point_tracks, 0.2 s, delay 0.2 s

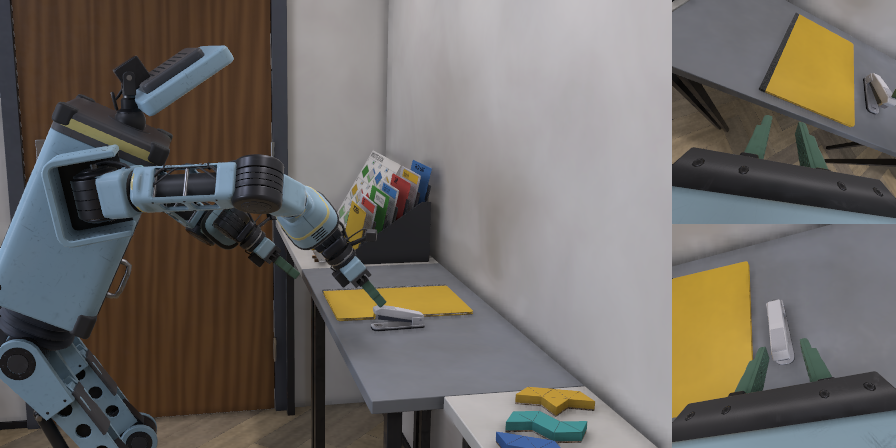R 95 171 1865, 61 73 31, 23 21 -95, 44. L -114 125 2082, 72 63 27, 29 9 -95, 34. Base. Camera 641, 1 -98 -21
0: (344.5, 259.5, 1.828)
1: (372.1, 292.4, 1.896)
2: (379.7, 300.6, 1.834)
10: (256.6, 242.2, 2.049)
11: (293.7, 272.7, 2.056)
12: (288.8, 269.7, 2.107)
base: (0.000, 0.000, 0.000)

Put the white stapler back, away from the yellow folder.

0: (312.9, 249.3, 1.781)
1: (342.3, 283.5, 1.848)
2: (349.0, 291.7, 1.787)
10: (256.5, 242.2, 2.048)
11: (293.6, 272.7, 2.056)
12: (288.7, 269.7, 2.107)
